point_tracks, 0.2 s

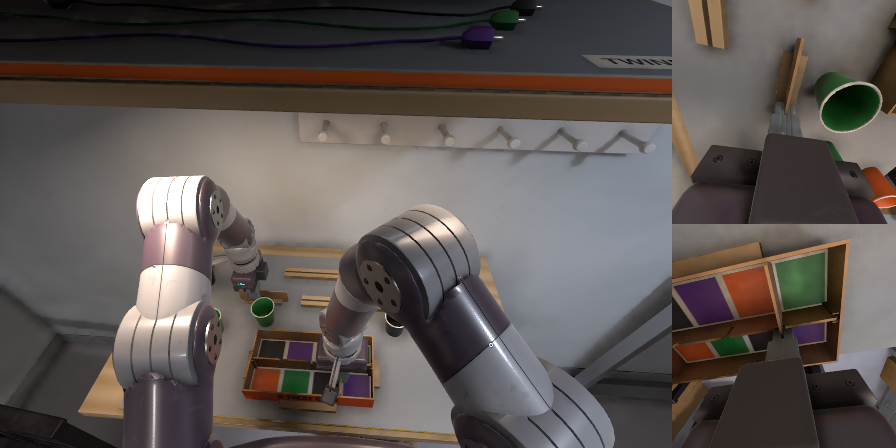R 12 320 690, 0 72 70, 100 4 -5, 2. L -213 181 850, 0 72 69, -7 69 -72, 2. Base. Camera 766, 0 -72 -70
0: (341.2, 347.8, 0.606)
1: (335.3, 372.7, 0.690)
2: (345.7, 373.4, 0.689)
10: (245.0, 263.0, 0.767)
11: (252.9, 295.6, 0.842)
12: (255.0, 288.5, 0.858)
base: (0.000, 0.000, 0.000)

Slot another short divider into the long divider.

0: (340.9, 349.9, 0.613)
1: (335.5, 374.5, 0.697)
2: (344.9, 375.1, 0.696)
10: (245.0, 262.9, 0.767)
11: (253.0, 295.2, 0.843)
12: (254.9, 288.8, 0.858)
